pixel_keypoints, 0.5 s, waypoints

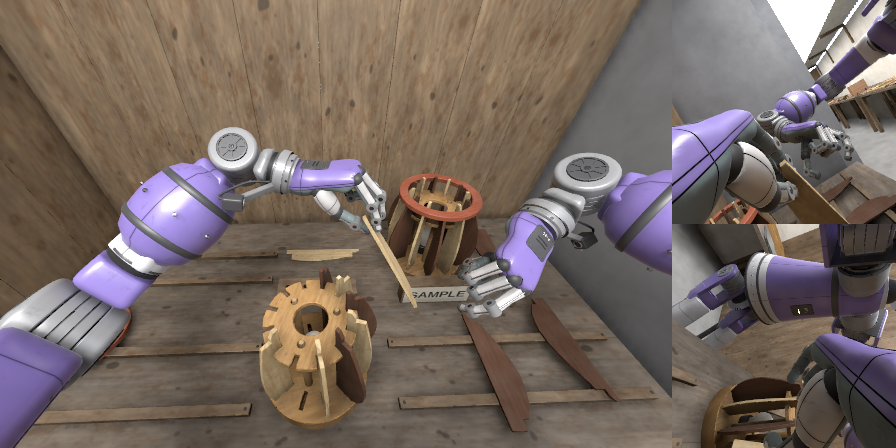R 193 102 389, -63 52 58, -39 43 -81, 40, tips 15 10 115, 15 85 117, 6 44 74, -10 40 66. L 54 0 393, 61 69 38, -78 45 44, 1, tips 15 -37 124, 23 -54 125, 6 -53 125, -10 -43 55. Base. Camera 558, 0 -77 -64

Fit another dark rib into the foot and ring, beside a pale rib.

R741595525681637535661661579t500496506i500503506m500500500r500500500 L450392603473483650481478672t501486496i499506498m500507497r500500500 B500500500
